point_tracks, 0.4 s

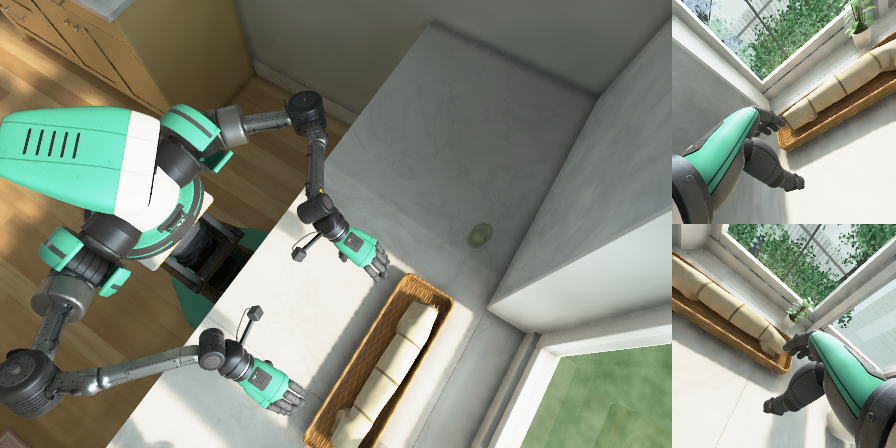R -117 359 934, 15 43 89, 82 45 -35, 86, tips 15 -3 124, 21 97 125, 4 98 126, -12 98 121, -28 98 106. L 62 110 1024, 15 44 88, -83 -43 36, 86, tips 15 4 124, 21 -98 126, 4 -98 126, -12 -97 122, -28 -98 106. Base. Camera 2082, -2 -36 -93
0: (268.1, 376.2, 0.827)
1: (265.7, 367.7, 0.953)
2: (301.9, 395.3, 0.916)
3: (0.015, -0.003, 0.124)
4: (0.021, 0.097, 0.125)
5: (0.004, 0.098, 0.126)
6: (-0.012, 0.098, 0.121)
7: (-0.028, 0.098, 0.106)
10: (355.0, 248.5, 0.918)
11: (342.3, 257.3, 1.043)
12: (378.6, 277.4, 1.005)
13: (0.015, 0.004, 0.124)
14: (0.021, -0.098, 0.126)
15: (0.004, -0.098, 0.126)
16: (-0.012, -0.097, 0.122)
17: (-0.028, -0.098, 0.106)
base: (0.000, 0.000, 0.000)

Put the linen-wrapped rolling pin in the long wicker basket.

done
